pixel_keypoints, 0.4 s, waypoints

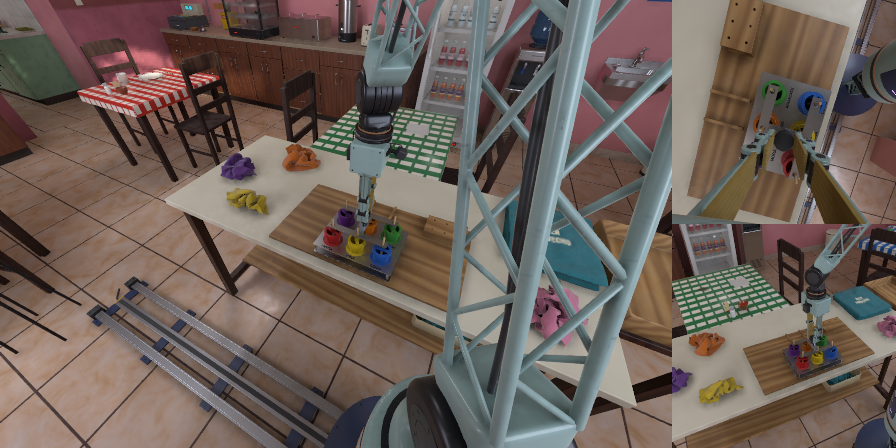R 89 -42 788, 0 71 70, -34 66 -67, 36. Base. Head -22 44. Camera 700, 0 -71 -70

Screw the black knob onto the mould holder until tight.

R531429500531477481525480519 B500500500 E501500
